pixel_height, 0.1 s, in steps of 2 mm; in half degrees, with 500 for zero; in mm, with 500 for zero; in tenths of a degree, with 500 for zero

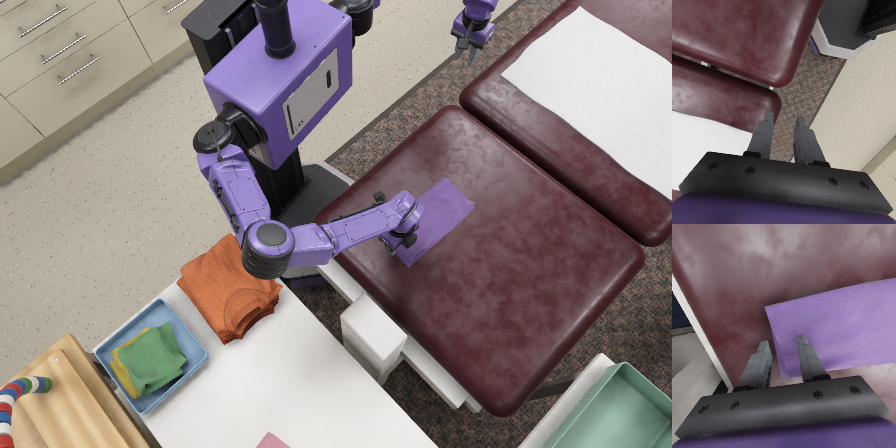R 114 1232 473, 1 100 1, 73 -1 68, 37. L 313 1082 959, 1 100 0, -80 1 60, 30. Base. Camera 2024, -3 92 40, 100 4 0

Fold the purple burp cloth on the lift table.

R395244391500500500500 L464055471 B500500500
